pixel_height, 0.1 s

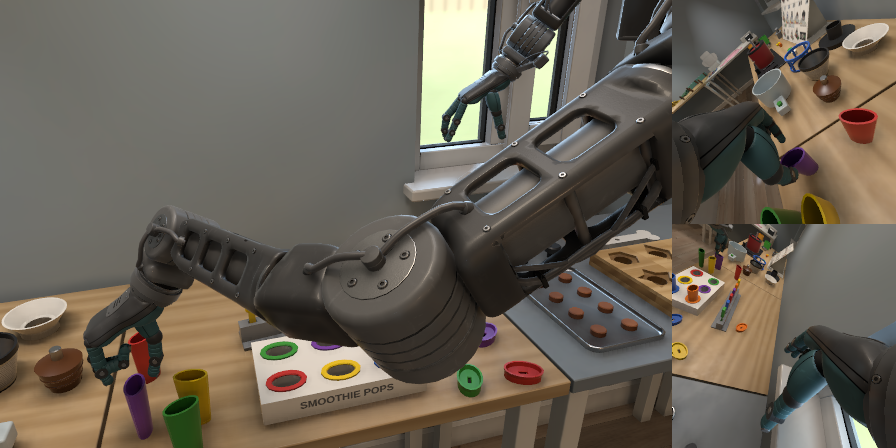R 296 275 1097, 0 100 0, -100 0 1, 96, tips 15 -12 123, 21 106 124, 4 106 125, -13 107 122. L -304 460 563, 1 100 -1, 97 -1 23, 29, tips 15 -17 124, 15 -77 126, 7 -43 74, -10 -40 66. Base. Camera 568, -1 40 92, 100 4 0

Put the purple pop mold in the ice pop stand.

R474134293 L130376099499500501493t500495500i500506500m500500500r500500500 B500500500
